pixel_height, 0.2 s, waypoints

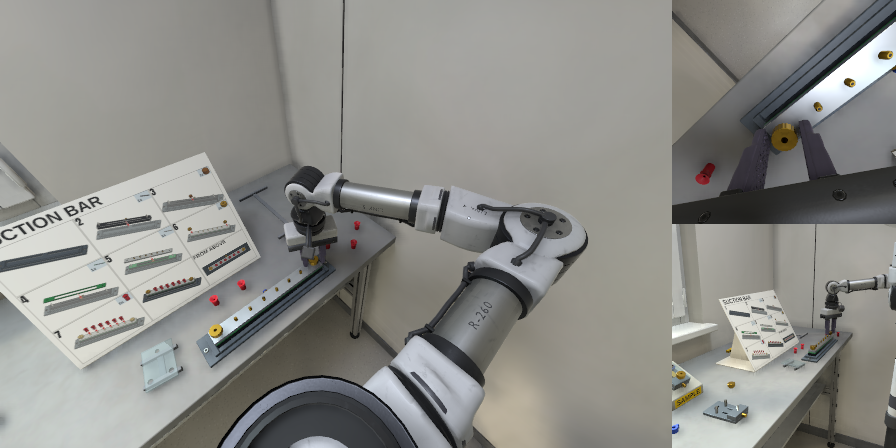R -56 538 401, 0 100 0, -96 0 -26, 31. Base. Head -9 46. Camera 598, 0 72 70, 100 0 0

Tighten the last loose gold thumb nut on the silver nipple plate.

R313258060499465500469 B500500500
